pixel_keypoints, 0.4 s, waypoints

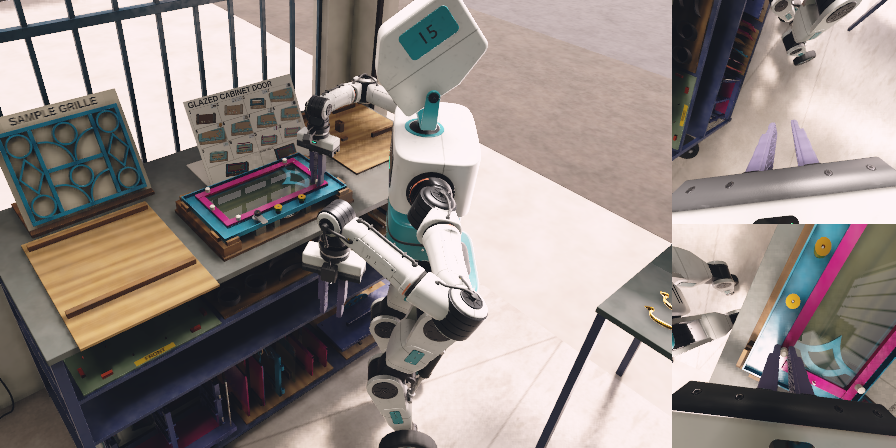R -60 -143 1865, -4 78 62, -87 -34 37, 14. L -9 192 1310, -4 79 62, 95 21 -21, 27. Base. Camera 1123, 4 -79 -61

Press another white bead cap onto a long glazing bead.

R481388503483437504478434501 L497566500505628500485620500 B500500500
